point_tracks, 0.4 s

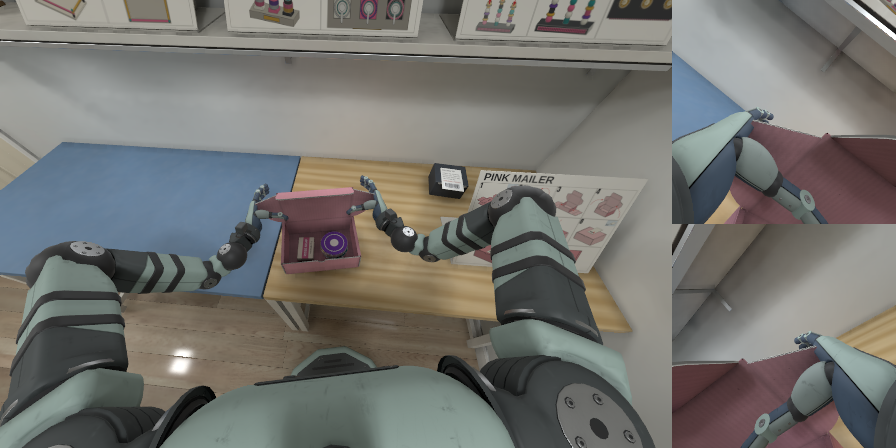R 49 -91 672, -94 -28 20, 34 -78 53, 81, tips 13 -31 88, 18 110 89, 3 111 91, -11 111 88. L -168 -70 661, 84 -44 31, 54 69 -48, 81, tips 13 31 89, 18 -110 89, 3 -110 90, -11 -111 87. Base. Head -6 55. Camera 673, 0 -57 -82
0: (390.9, 203.0, 0.648)
1: (346.0, 205.0, 0.645)
2: (356.1, 181.3, 0.698)
3: (0.013, -0.031, 0.088)
4: (0.018, 0.110, 0.089)
5: (0.003, 0.111, 0.091)
6: (-0.011, 0.111, 0.088)
10: (238.4, 216.7, 0.623)
11: (285.5, 210.5, 0.636)
12: (271.3, 188.5, 0.685)
13: (0.013, 0.031, 0.089)
14: (0.018, -0.110, 0.089)
15: (0.003, -0.110, 0.090)
16: (-0.011, -0.111, 0.087)
base: (0.000, 0.000, 0.000)
head: (-0.103, 0.961)

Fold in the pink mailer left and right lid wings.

0: (389.6, 209.4, 0.636)
1: (343.8, 209.9, 0.635)
2: (355.4, 185.8, 0.687)
4: (0.018, 0.110, 0.090)
10: (241.3, 222.9, 0.611)
11: (289.2, 215.1, 0.627)
12: (273.3, 193.0, 0.674)
13: (0.013, 0.032, 0.089)
14: (0.018, -0.109, 0.090)
16: (-0.011, -0.111, 0.088)
